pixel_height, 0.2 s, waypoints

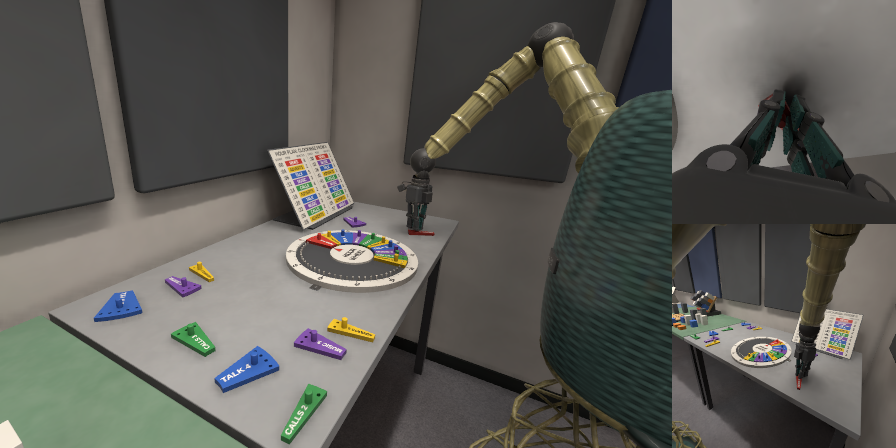R 311 393 1152, 1 100 0, 82 0 57, 10. Camera 417, 2 33 94, 100 -5 0

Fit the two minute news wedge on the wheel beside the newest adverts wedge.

R414222029500500500490
